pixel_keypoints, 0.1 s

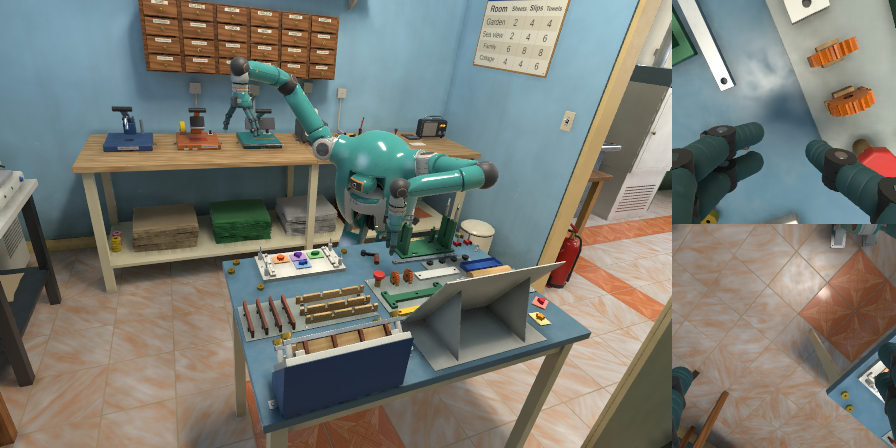R -381 -379 1554, -9 89 45, 92 25 -31, 126, tips 0 -75 146, 12 74 147, -12 74 147. L 202 87 1411, -5 87 49, -8 48 -87, 29, tips 0 24 145, 12 -22 147, -12 -22 147. Base. Camera 805, 9 -89 -45

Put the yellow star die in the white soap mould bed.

R404312500 L558491500t500500500i500500500m500500500 B494519490
